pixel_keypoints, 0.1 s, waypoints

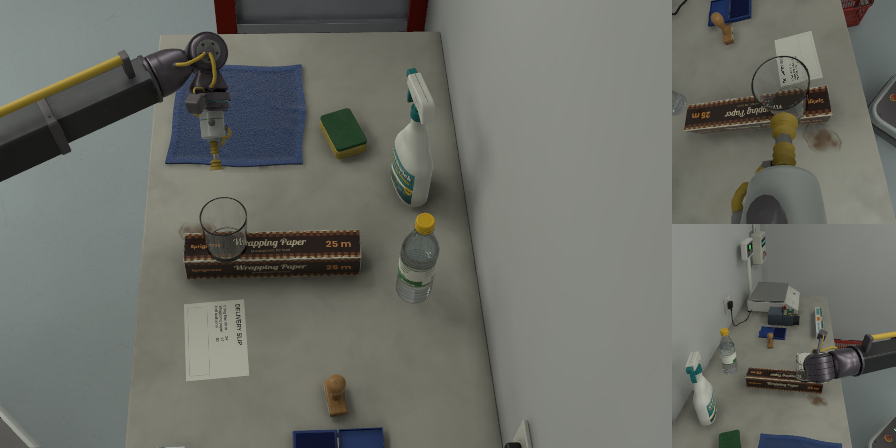R -200 -91 1593, 9 99 5, -99 9 -9, 40. Camera 1457, 3 -57 -82

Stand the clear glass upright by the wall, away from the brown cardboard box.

R354324522386420511352430508
